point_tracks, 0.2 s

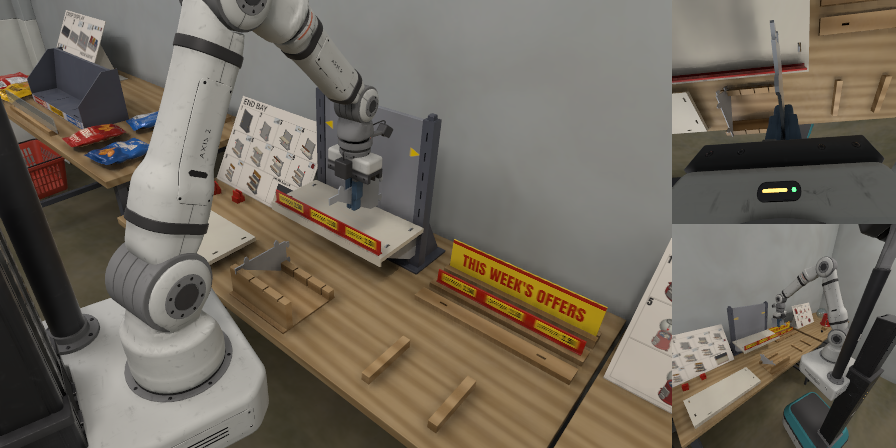R 38 -45 1063, 0 84 54, 73 37 -58, 3. Base. Camera 810, 0 -84 -54
0: (354.0, 150.9, 0.998)
1: (348.7, 200.3, 1.070)
2: (356.6, 203.9, 1.056)
base: (0.000, 0.000, 0.000)

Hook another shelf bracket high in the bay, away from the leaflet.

0: (376.2, 136.5, 1.007)
1: (370.2, 186.5, 1.078)
2: (377.5, 189.6, 1.066)
